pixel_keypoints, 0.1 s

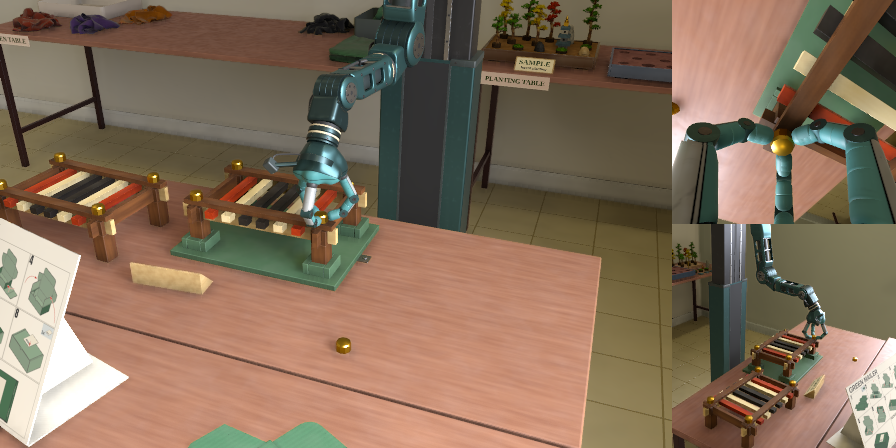R -28 -6 1288, 0 88 47, 38 -44 82, 23, tips 0 -22 135, 16 9 136, -17 10 136. Base. Camera 1466, 0 -88 -47

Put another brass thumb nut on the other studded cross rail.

R484407500481503498488485502t500498500i502501500m498501500 B500500500
